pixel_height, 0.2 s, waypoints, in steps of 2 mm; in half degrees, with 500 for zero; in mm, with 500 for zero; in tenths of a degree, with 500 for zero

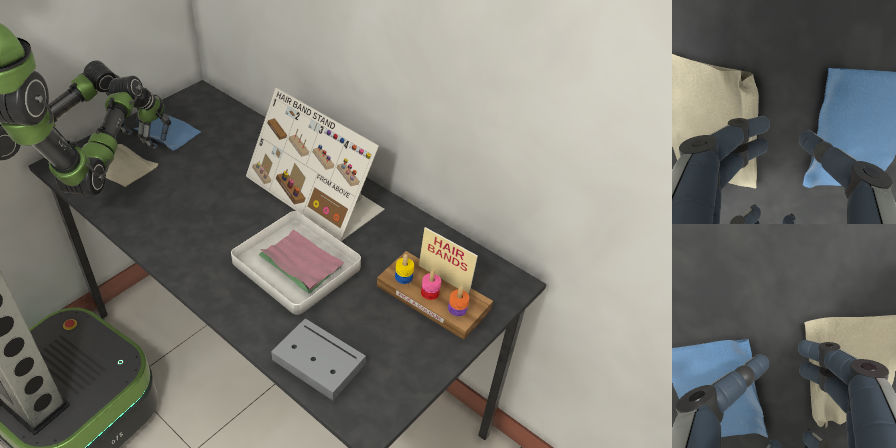R -580 1356 1829, -1 100 -1, -61 -1 -79, 28, tips 0 -23 146, 12 22 147, -12 22 147. L -677 1356 1904, 0 100 -1, 58 1 81, 28, tips 0 23 146, 12 -22 147, -12 -22 147. Base. Camera 2214, 0 69 73, 100 0 0

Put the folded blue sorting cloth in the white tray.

R159133426501499499499t500500500i500499500m500500500 L134120426500497500499t500500500i500500500m500501500 B500500500
